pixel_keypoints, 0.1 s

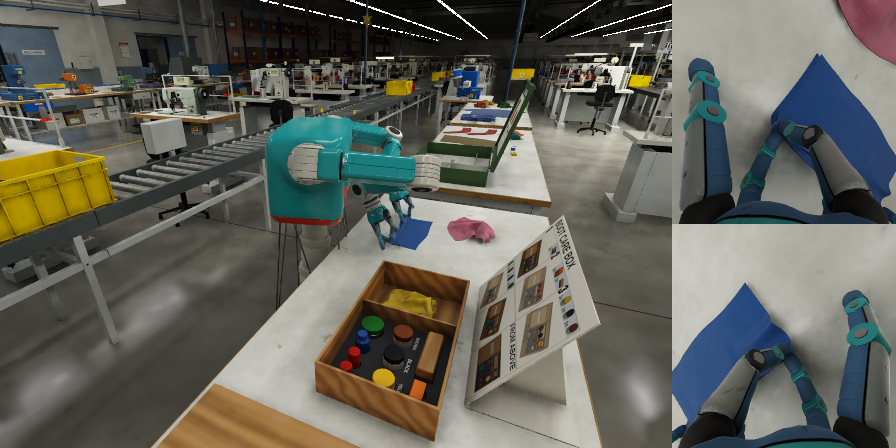R 195 50 1259, 46 87 19, -78 29 56, 0, tips 0 -4 125, 75 0 122, 0 9 124, -76 0 122. L 300 -41 1447, 46 87 18, 77 -29 -56, 0, tips 0 4 124, 84 0 118, 0 -10 124, -75 0 122. Base. Camera 616, -1 -90 -43

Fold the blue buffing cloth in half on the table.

R538476500t500492498i514500492m500503498r487500493 L558445500571483502569484498t500509499i507500495m500498497r487500492 B500500500
